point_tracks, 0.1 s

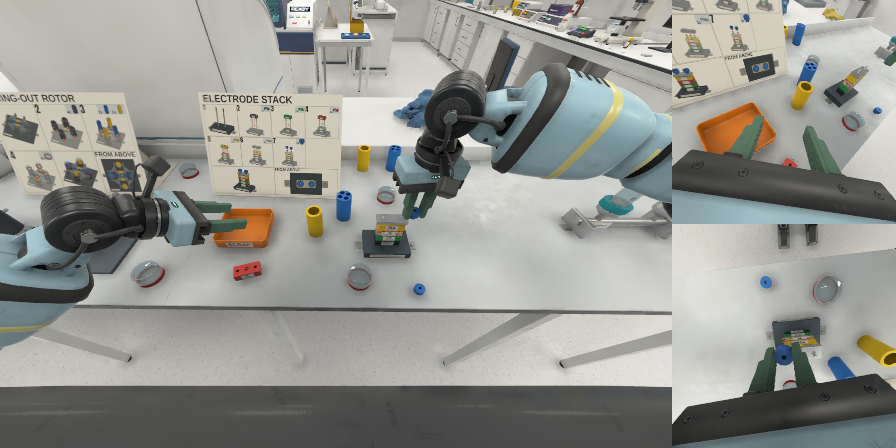R 162 -25 462, 0 66 75, -99 9 -8, 22. L -218 -17 470, 58 -5 81, 70 53 -47, 56. Base. Head 0 49. Camera 500, 0 -66 -75
0: (432.7, 160.3, 0.372)
1: (423.5, 209.9, 0.464)
2: (403.8, 211.6, 0.461)
10: (162.0, 216.3, 0.373)
11: (240.3, 224.3, 0.452)
12: (222.8, 205.8, 0.488)
base: (0.000, 0.000, 0.000)
head: (0.000, 0.849)

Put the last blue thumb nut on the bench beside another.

0: (461.8, 172.6, 0.356)
1: (441.2, 222.2, 0.447)
2: (431.6, 223.1, 0.445)
10: (161.9, 216.4, 0.372)
11: (240.2, 224.4, 0.452)
12: (222.7, 205.9, 0.488)
